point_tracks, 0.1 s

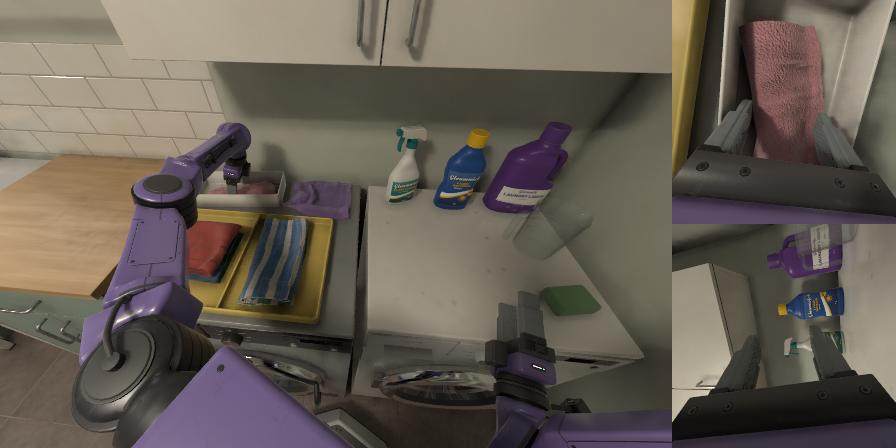R 332 150 442, 35 -78 51, 6 57 82, 59. L -356 -130 859, -28 59 76, 2 -79 62, 74. Base. Head 32 46. Camera 572, 0 -69 -72
0: (518.9, 377.6, 0.380)
1: (529.2, 298.1, 0.409)
2: (505.0, 310.6, 0.474)
10: (234.1, 160.1, 0.769)
11: (238.6, 177.8, 0.888)
12: (231.5, 196.0, 0.831)
base: (0.000, 0.000, 0.000)
head: (0.559, 0.804)

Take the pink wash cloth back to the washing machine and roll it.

10: (236.0, 162.2, 0.775)
11: (239.2, 180.2, 0.893)
12: (231.8, 197.8, 0.833)
